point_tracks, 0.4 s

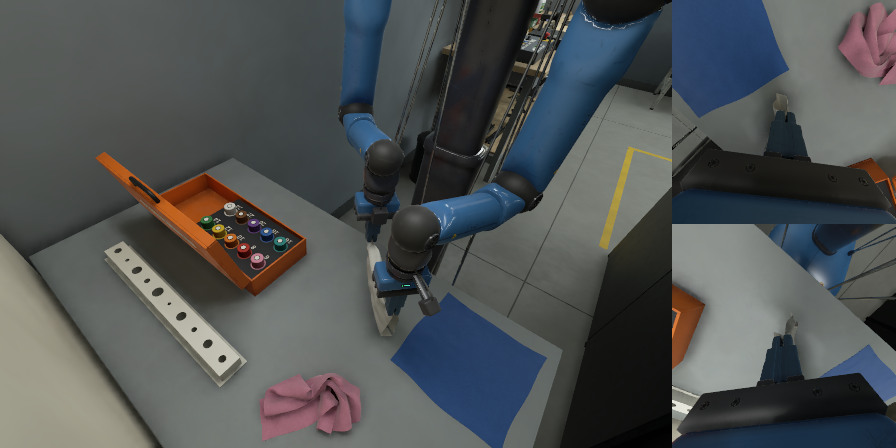R 89 28 813, -4 73 68, 99 -6 12, 2. L 116 169 666, -4 73 69, -99 7 -13, 2. Base. Camera 701, 4 -73 -69
0: (376.6, 196.7, 0.732)
1: (366.0, 234.5, 0.812)
2: (374.6, 234.0, 0.815)
10: (402.2, 268.8, 0.583)
11: (386.5, 306.2, 0.664)
12: (396.8, 305.0, 0.667)
base: (0.000, 0.000, 0.000)

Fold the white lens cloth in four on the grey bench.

0: (382.5, 194.9, 0.734)
1: (371.9, 232.5, 0.816)
2: (379.7, 232.1, 0.818)
10: (406.2, 267.2, 0.584)
11: (390.4, 304.2, 0.666)
12: (400.3, 303.5, 0.668)
